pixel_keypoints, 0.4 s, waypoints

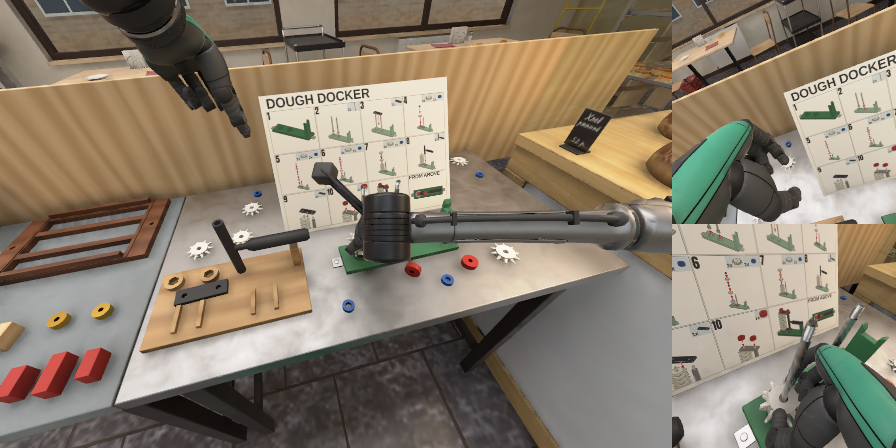R 50 28 477, -30 47 83, 63 -55 55, 18, tips 17 24 107, 17 68 108, 6 45 62, -10 42 56, -22 42 51. L -138 -150 353, 28 62 73, 37 63 -68, 17, tips 15 -25 124, 15 -70 126, 6 -43 74, -10 -40 66, -21 -39 59. Base. Head 8 28. Camera 411, -4 -72 -69

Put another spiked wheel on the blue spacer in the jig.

R554472499517529496530511503t500496500i499506500m500500502r500499501l500499501 L344194501406351505404341496t500501500i500500500m500500500r500500499l500500500
